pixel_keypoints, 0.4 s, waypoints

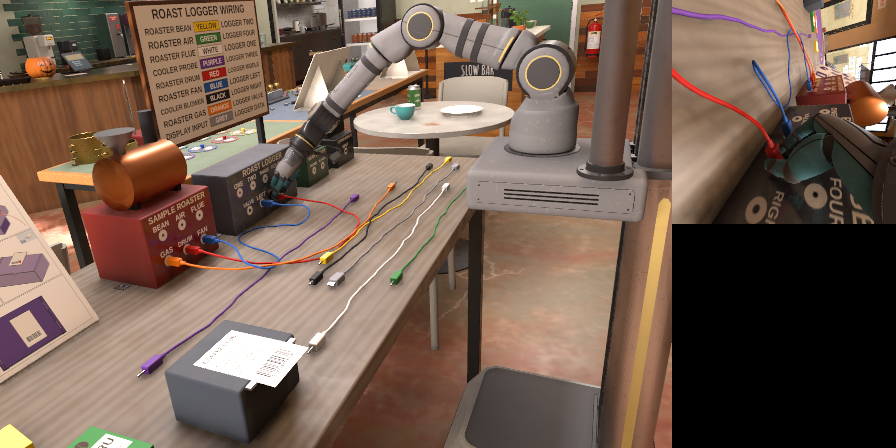R -144 -74 1292, -40 72 56, -46 37 -81, 5, tips 18 26 104, 14 51 106, 6 37 53. Base. Camera 448, -8 -92 -37

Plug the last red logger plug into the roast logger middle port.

R459386491445442495438449489t497492500i499508499m500498503 B500500500
